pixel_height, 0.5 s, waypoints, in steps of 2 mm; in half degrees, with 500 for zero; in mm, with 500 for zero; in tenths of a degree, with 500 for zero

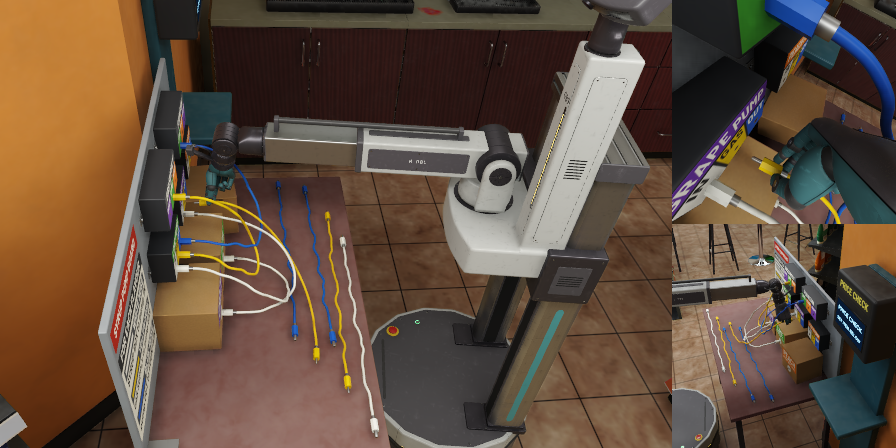R -291 1115 1331, -19 89 -41, -9 41 91, 10, tips 15 34 121, 24 60 122, 6 58 123, -8 28 64, -17 31 56. Base. Camera 2095, 4 66 75, 100 -6 0

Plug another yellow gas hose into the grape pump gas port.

R198199490499503502490t502518493i499492498m500490495r500500498l500500501 B500500500
